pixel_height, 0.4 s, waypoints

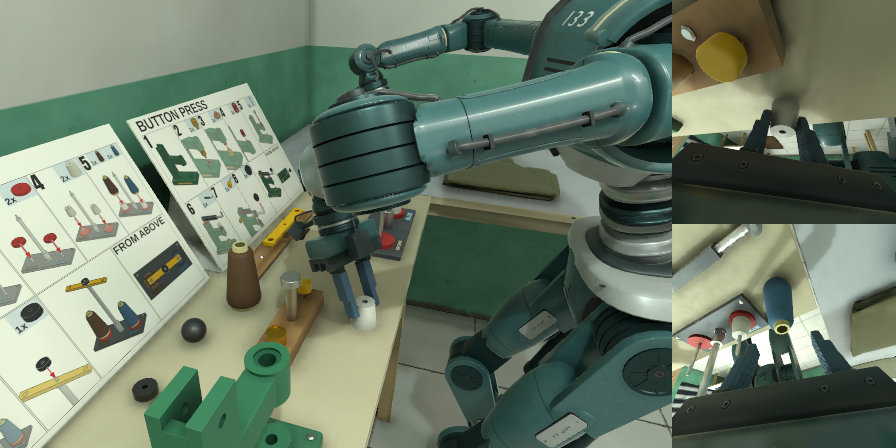R 151 300 1028, 39 89 -24, 52 0 85, 70. L 53 413 545, 31 89 -33, 73 0 68, 34. Base. Camera 445, 1 45 89, 100 -3 0

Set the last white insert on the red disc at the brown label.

R393144145 L362291055500500500496 B500500500
